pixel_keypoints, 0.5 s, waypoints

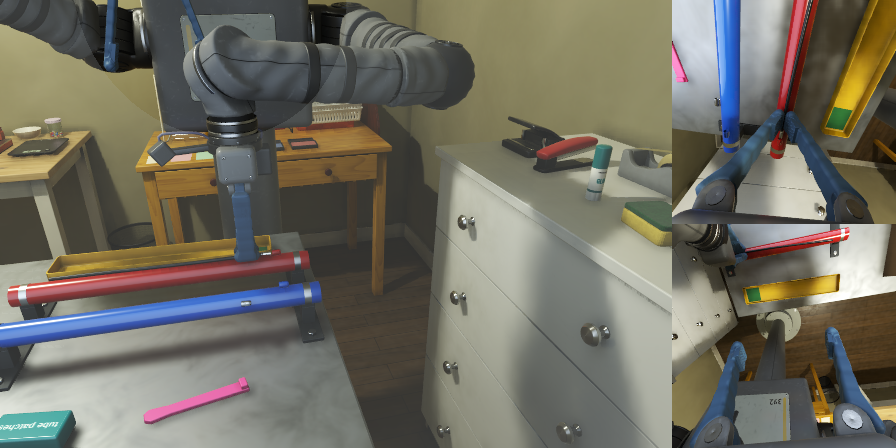R -269 -249 717, 2 91 42, -97 11 -20, 124. L -129 38 675, 2 91 42, -22 -41 89, 2. Camera 390, -2 -91 -42

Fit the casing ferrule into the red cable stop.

R310132500 L404419500413533497414542503
